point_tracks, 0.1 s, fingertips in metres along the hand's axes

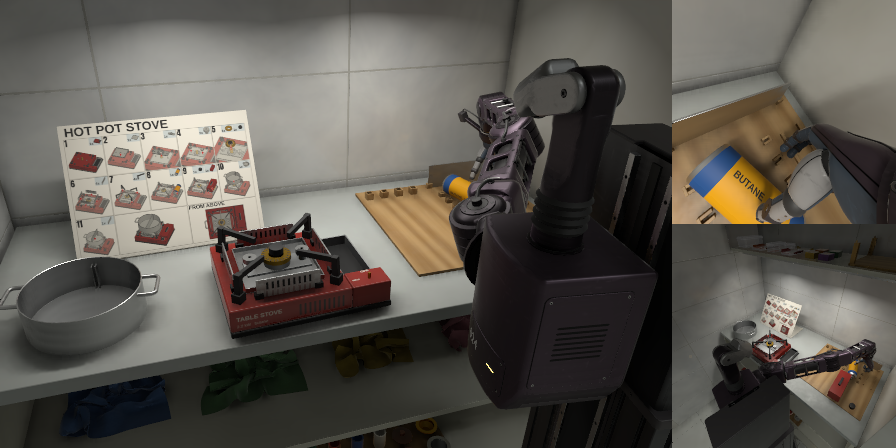R 382 -122 1449, -33 90 28, 74 7 67, 64, tips 12 1 105, 20 78 105, 6 78 105, -9 34 55, -18 32 50. Base. Camera 643, 1 -88 -47
0: (499.6, 133.3, 1.415)
1: (471.2, 174.5, 1.421)
2: (489.4, 178.5, 1.477)
3 thumb: (0.012, 0.001, 0.105)
4 index: (0.020, 0.078, 0.105)
5 middle: (0.006, 0.078, 0.105)
6 ring: (-0.009, 0.034, 0.055)
7 little: (-0.018, 0.032, 0.050)
base: (0.000, 0.000, 0.000)

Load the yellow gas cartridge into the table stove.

0: (496.8, 132.4, 1.407)
1: (469.7, 175.2, 1.419)
2: (489.1, 177.2, 1.473)
